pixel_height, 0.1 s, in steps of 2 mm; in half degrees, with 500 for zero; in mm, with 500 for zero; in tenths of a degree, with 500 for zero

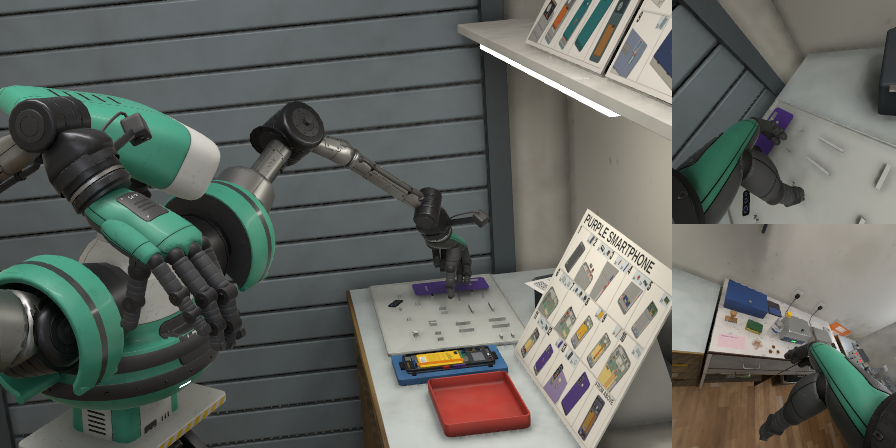R -179 349 948, 0 100 0, 90 0 -45, 96, tips 15 -12 123, 21 106 124, 4 106 125, -13 107 122, -28 104 102. L 187 748 2122, 1 100 -2, -38 -1 -92, 75, tips 15 -2 125, 24 -92 125, 7 -92 126, -10 -40 66, -21 -39 60. Base. Camera 1650, -2 27 96, 100 9 0

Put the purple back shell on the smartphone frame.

R179323650 L454277451501480500499t500500500i500500500m500499500r499500500l500500500 B500500500
